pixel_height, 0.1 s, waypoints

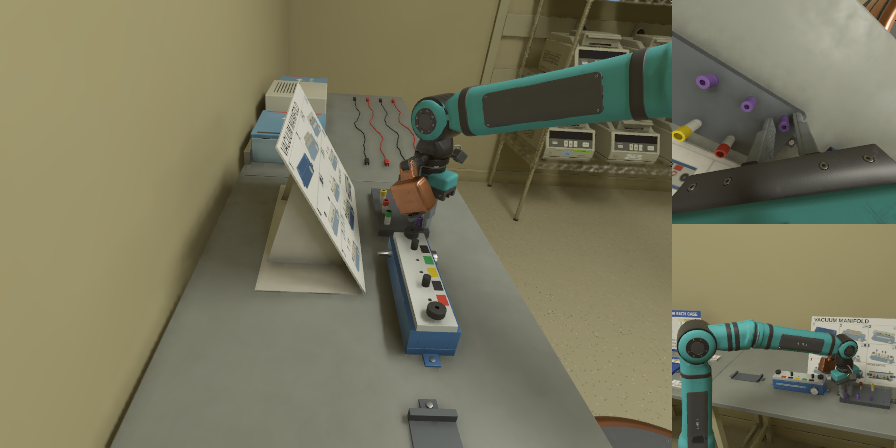R 209 433 757, 0 100 0, 72 0 -69, 26. Base. Camera 468, 3 52 86, 100 -6 0

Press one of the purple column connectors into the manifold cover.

R419217035500500500474 B499501500
